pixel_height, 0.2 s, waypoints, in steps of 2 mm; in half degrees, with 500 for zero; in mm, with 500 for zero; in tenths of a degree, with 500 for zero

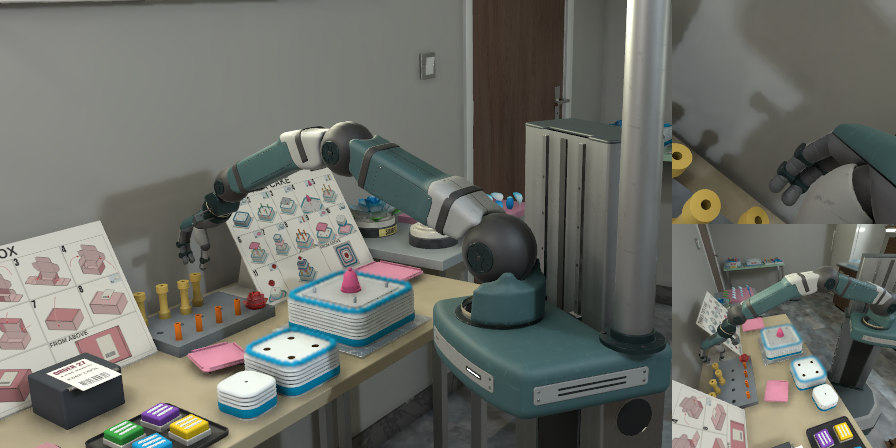R -345 520 1731, -10 99 9, -71 -13 69, 36, tips 15 21 124, 24 72 125, 6 72 126. Base. Camera 1413, -1 25 97, 100 5 0

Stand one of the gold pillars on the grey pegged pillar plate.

R194268437500500500501t500500500i500500500m500500500 B500500500
